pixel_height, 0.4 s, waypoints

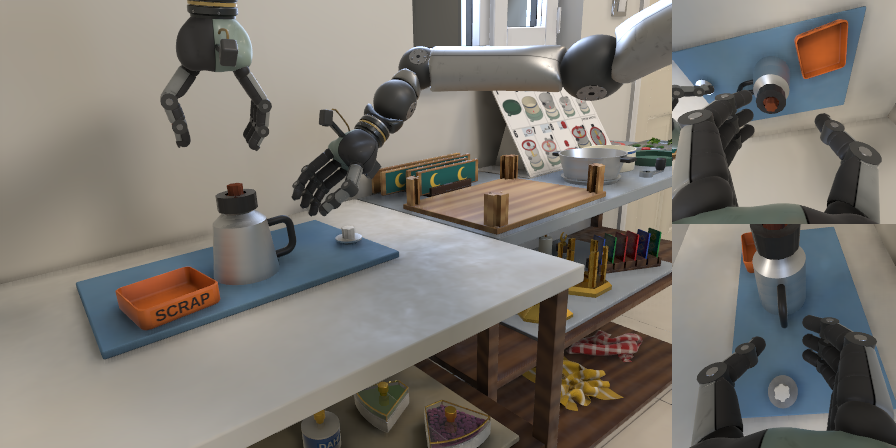R -48 197 771, -64 64 -42, -55 -1 84, 43, tips 0 -31 145, 23 30 147, 0 30 147, -23 30 147. L -164 59 644, -14 98 17, -94 -8 -33, 73, tips 0 46 145, 23 -44 147, 0 -44 147, -23 -44 147. Base. Camera 293, -2 29 96, 100 8 0

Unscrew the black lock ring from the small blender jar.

R316202096500500500501t500500500i500500500m500500500r500500500 L232155196479561491500t500500500i500499500m500499500r500499500 B500500500
